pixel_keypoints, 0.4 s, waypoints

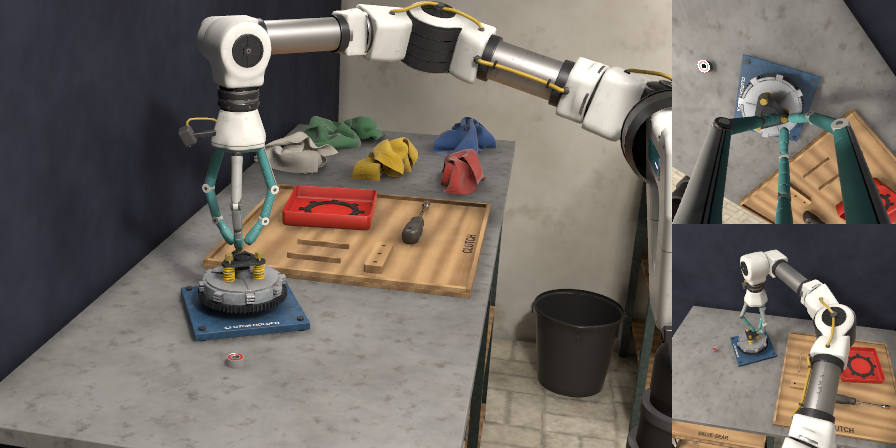R -147 22 1403, -3 94 34, -2 -34 94, 16, tips 0 -14 199, 12 7 200, -12 7 200. Base. Camera 609, 2 -94 -34

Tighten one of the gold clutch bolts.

R402410501415527507392519495t500500500i500500500m500500500 B500500500
